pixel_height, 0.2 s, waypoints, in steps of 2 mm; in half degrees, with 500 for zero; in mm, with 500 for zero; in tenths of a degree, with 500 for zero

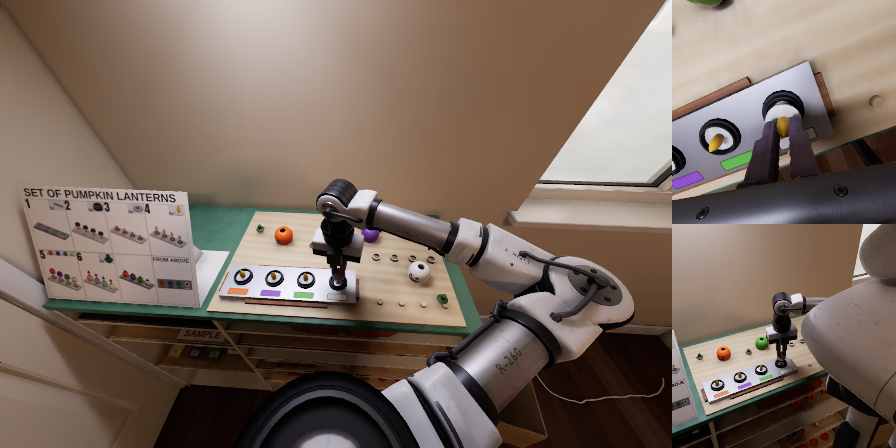R 7 485 347, 1 100 0, 97 -1 -24, 11. Base. Camera 1449, 0 68 73, 100 0 0

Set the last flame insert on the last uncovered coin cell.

R337270480501500501494 B499500500
